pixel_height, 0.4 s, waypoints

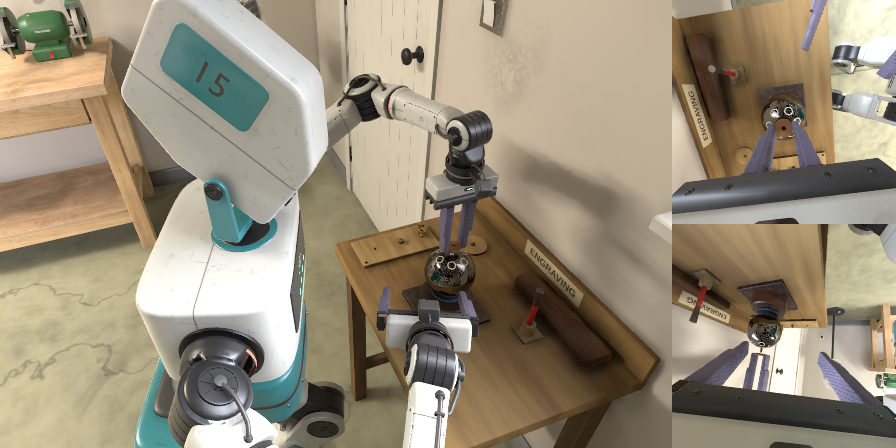R 132 680 611, 12 44 89, -99 0 13, 128. L 212 671 750, 0 100 0, -95 0 -32, 31. Base. Camera 872, -3 63 78, 100 5 0

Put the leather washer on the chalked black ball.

R423296191 L451246186500500500469
